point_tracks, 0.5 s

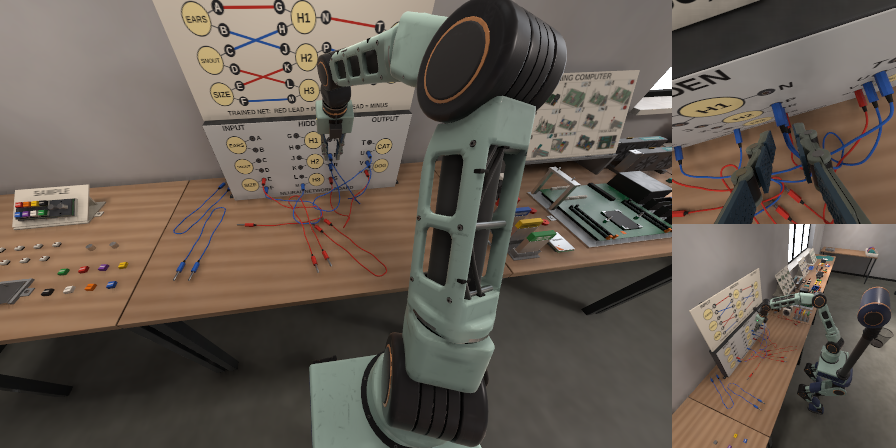R -13 -232 739, -6 34 94, 99 -7 8, 26. Base. Head -7 47. Camera 593, 0 -68 -73
0: (332.6, 125.3, 0.626)
1: (324.1, 152.8, 0.737)
2: (337.9, 152.2, 0.741)
base: (0.000, 0.000, 0.000)
head: (-0.127, 0.825)

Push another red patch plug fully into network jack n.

0: (349.8, 139.9, 0.584)
1: (347.1, 165.5, 0.700)
2: (360.6, 169.5, 0.687)
head: (-0.127, 0.824)
